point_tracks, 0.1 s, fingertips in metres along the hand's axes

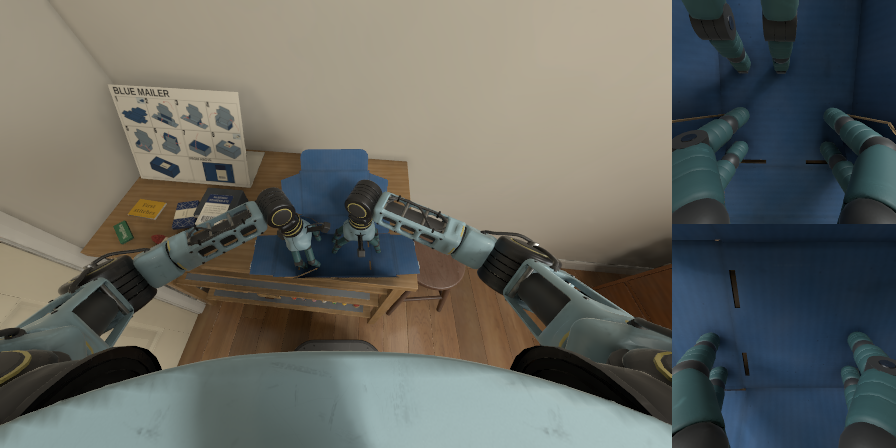R 61 63 683, 0 53 85, -100 1 0, 112, tips 19 -66 131, 19 66 131, -19 66 131, -19 -66 131. L -72 78 663, 26 51 82, 1 85 -53, 67, tips 19 44 132, 19 -40 133, -19 -44 132, -19 45 132. Base. Head 0 58. Camera 1426, 0 -53 -85
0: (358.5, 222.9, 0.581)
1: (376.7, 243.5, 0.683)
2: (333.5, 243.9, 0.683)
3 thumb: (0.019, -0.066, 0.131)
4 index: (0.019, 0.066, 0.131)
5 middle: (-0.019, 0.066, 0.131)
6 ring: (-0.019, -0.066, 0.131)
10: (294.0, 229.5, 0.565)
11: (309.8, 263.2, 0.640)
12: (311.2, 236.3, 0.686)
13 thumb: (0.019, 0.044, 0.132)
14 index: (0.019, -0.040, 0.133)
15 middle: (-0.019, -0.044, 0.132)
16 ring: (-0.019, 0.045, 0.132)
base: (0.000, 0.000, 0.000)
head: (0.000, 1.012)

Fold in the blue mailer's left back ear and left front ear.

0: (358.6, 226.3, 0.593)
1: (374.6, 246.3, 0.695)
2: (335.6, 246.6, 0.694)
3 thumb: (0.019, -0.055, 0.134)
4 index: (0.019, 0.055, 0.134)
5 middle: (-0.019, 0.057, 0.133)
6 ring: (-0.019, -0.054, 0.135)
10: (283.8, 229.9, 0.569)
11: (304.5, 264.5, 0.638)
12: (306.5, 235.1, 0.690)
13 thumb: (0.019, 0.047, 0.132)
14 index: (0.019, -0.046, 0.132)
15 middle: (-0.019, -0.045, 0.131)
